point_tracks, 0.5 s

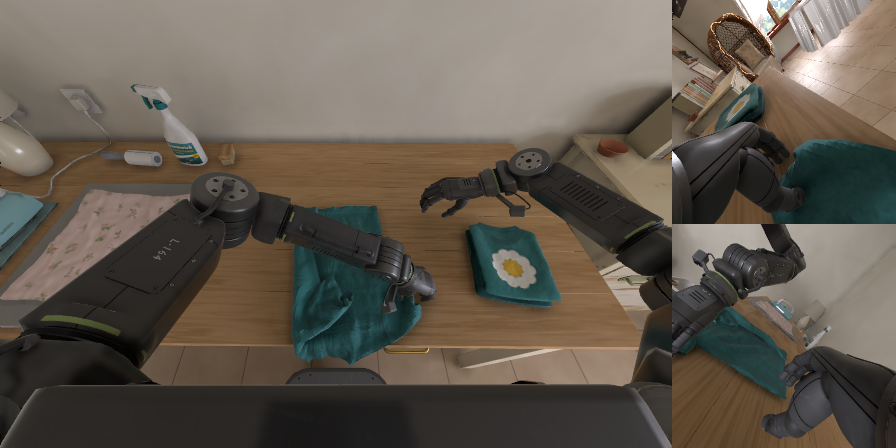R 251 -33 612, -29 52 80, -95 -26 -17, 45, tips 13 10 105, 17 68 105, 3 68 105, -10 68 102, -23 70 92. L 188 179 595, 0 58 81, -100 0 0, 40, tips 13 -13 104, 18 -65 105, 3 -66 105, -11 -66 102, -23 -67 92. Base. Head 0 54. Camera 1402, 0 -58 -81
0: (469.2, 178.2, 0.517)
1: (445.5, 213.6, 0.618)
2: (422.9, 206.6, 0.607)
3: (0.013, 0.010, 0.105)
4: (0.017, 0.068, 0.105)
5: (0.003, 0.068, 0.105)
6: (-0.010, 0.068, 0.102)
7: (-0.023, 0.070, 0.092)
10: (426.6, 276.4, 0.497)
11: (399.4, 296.0, 0.595)
12: (423.7, 295.9, 0.595)
13: (0.013, -0.013, 0.104)
14: (0.018, -0.065, 0.105)
15: (0.003, -0.066, 0.105)
16: (-0.011, -0.066, 0.102)
17: (-0.023, -0.067, 0.092)
base: (0.000, 0.000, 0.000)
head: (-0.002, 0.950)

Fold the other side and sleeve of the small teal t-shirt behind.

0: (469.2, 178.2, 0.517)
1: (445.5, 213.6, 0.618)
2: (422.8, 206.5, 0.607)
10: (426.1, 276.7, 0.499)
11: (401.3, 296.2, 0.597)
12: (421.2, 296.2, 0.597)
13: (0.013, -0.018, 0.104)
14: (0.018, -0.059, 0.105)
15: (0.003, -0.060, 0.105)
16: (-0.011, -0.059, 0.102)
17: (-0.023, -0.061, 0.092)
